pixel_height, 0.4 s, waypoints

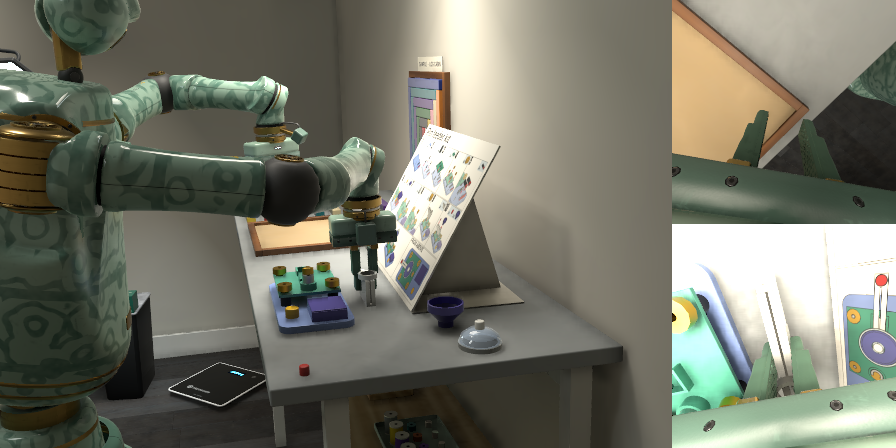R 31 386 1220, 1 100 -1, 99 0 14, 15. L -145 284 1534, 1 100 0, -80 1 -61, 34. Base. Camera 414, -1 22 97, 100 5 0

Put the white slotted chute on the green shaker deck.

R364273042500500500485 L274196130 B500500500
